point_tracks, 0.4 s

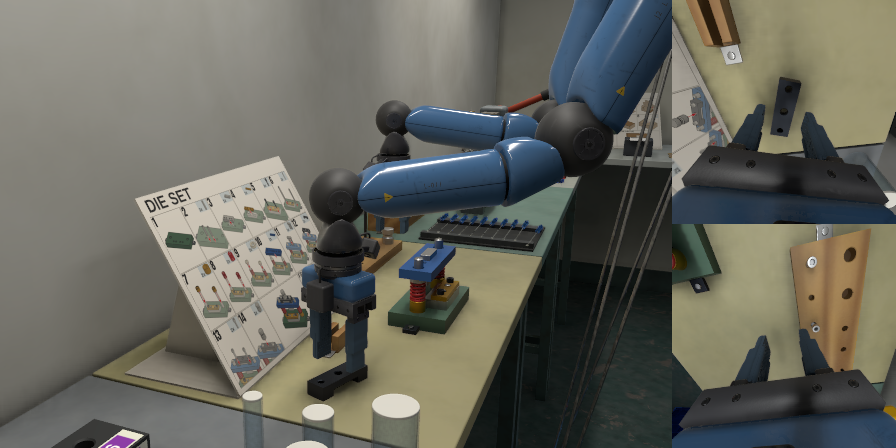R 119 3 1404, 0 97 25, -92 -10 39, 42. L 3 181 923, 0 97 25, 74 17 -66, 52. Base. Camera 450, 0 -97 -25
0: (392.2, 168.4, 1.375)
1: (405.3, 226.1, 1.392)
2: (377.3, 223.2, 1.417)
10: (337.0, 271.1, 0.893)
11: (357.0, 361.2, 0.900)
12: (318.6, 345.7, 0.947)
base: (0.000, 0.000, 0.000)

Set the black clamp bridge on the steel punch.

0: (392.5, 168.3, 1.375)
1: (405.5, 226.0, 1.393)
2: (377.4, 223.1, 1.417)
10: (337.5, 274.7, 0.895)
11: (356.9, 364.7, 0.901)
12: (318.8, 349.0, 0.949)
